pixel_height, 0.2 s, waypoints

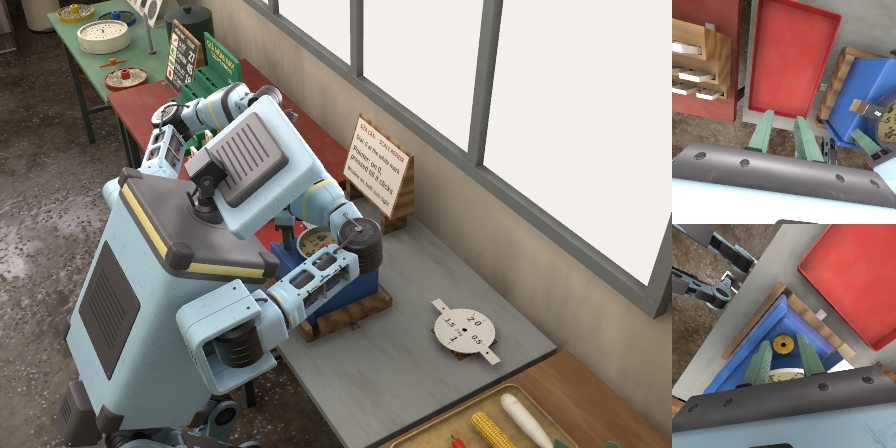R -149 1219 1475, -1 100 0, 9 0 100, 36. L -201 1133 1676, 1 100 0, 49 0 -87, 30. Base. Camera 1397, -1 62 78, 100 2 0

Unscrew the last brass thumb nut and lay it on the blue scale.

R288235192500501500500 L271169264
